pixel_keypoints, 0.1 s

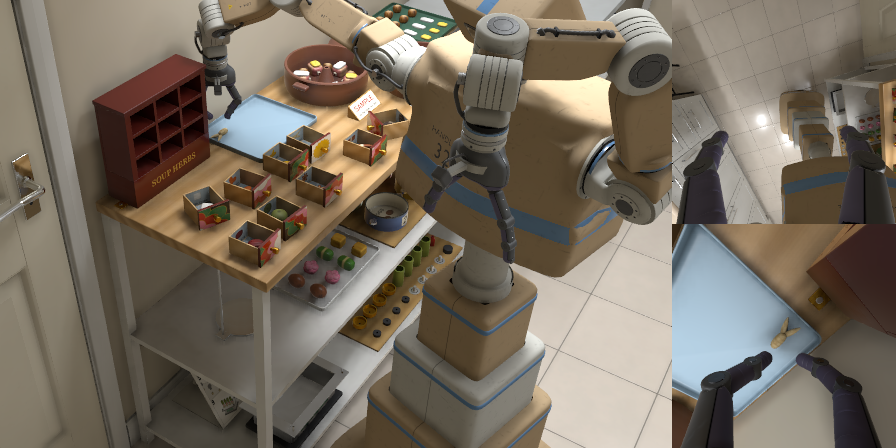R -296 -277 2089, -5 72 69, -99 5 -12, 27, tips 0 -22 146, 0 22 146. L 190 6 1191, -3 78 62, -68 -47 56, 126, tips 0 75 146, 0 -74 147. Base. Camera 1158, 4 -78 -62

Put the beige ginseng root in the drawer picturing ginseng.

R380272502391336497376333502t500500500i500500500 L642402500 B500500500
